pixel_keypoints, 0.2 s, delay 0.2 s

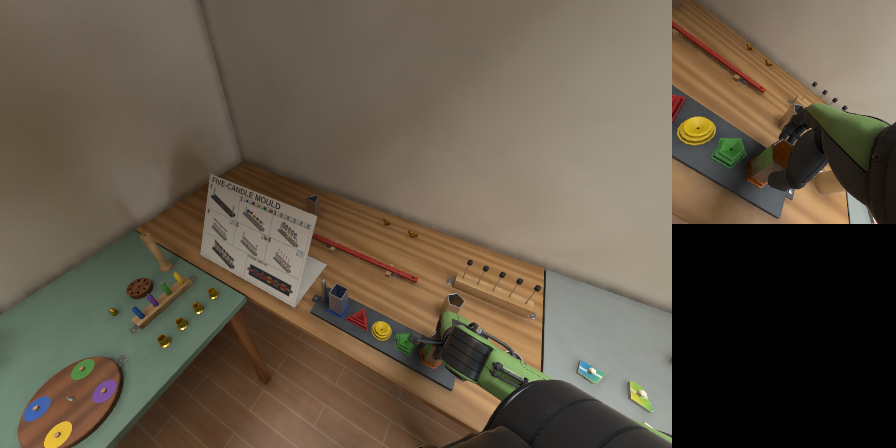R 253 288 666, -1 72 69, 47 -61 64, 52, tips 15 13 124, 24 80 125, 7 80 126, -10 40 65. Base. Camera 1550, 0 -72 -69

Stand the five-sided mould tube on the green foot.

R619635485599694483606651491t500500500i500500500m500500500r500500502 B500500500
